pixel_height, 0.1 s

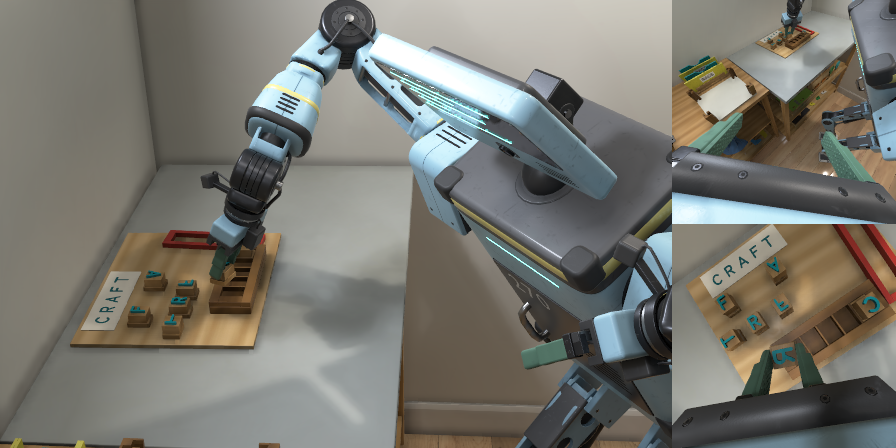R -232 894 1535, -36 92 17, 44 0 90, 32. L 239 662 922, -52 62 58, 84 24 49, 110. Base. Camera 993, -2 47 88, 100 4 0

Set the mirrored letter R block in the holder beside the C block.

R225258097500533500492 L572351331 B500500500
